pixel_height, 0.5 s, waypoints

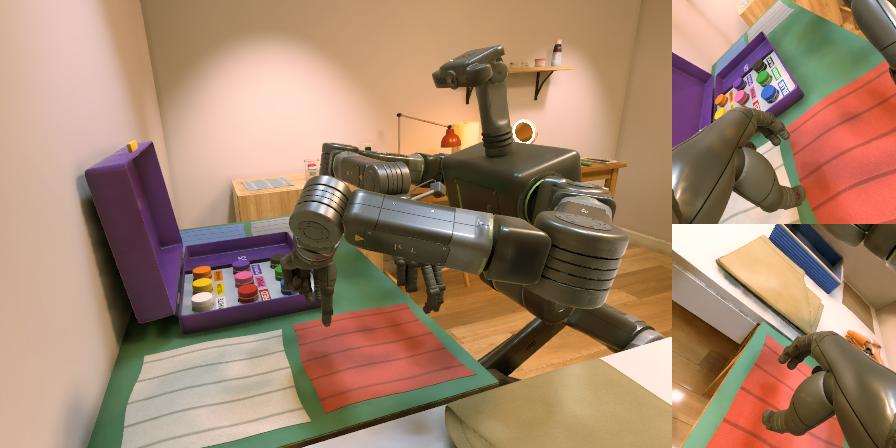R 137 353 649, 1 100 -1, 31 -1 -95, 62, tips 15 9 124, 24 85 125, 7 86 125, -10 41 66, -21 39 59. L -42 335 593, 0 100 0, 31 0 -95, 61, tips 15 -9 124, 24 -85 125, 6 -85 125, -10 -40 66, -21 -39 59. Base. Camera 440, -1 31 95, 100 4 0

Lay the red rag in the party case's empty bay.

R419328016499500500500t500500500i500500500m500500500r500500500l500500500 L321350015501500500501t500500500i500500500m500500500l500500500 B500500500
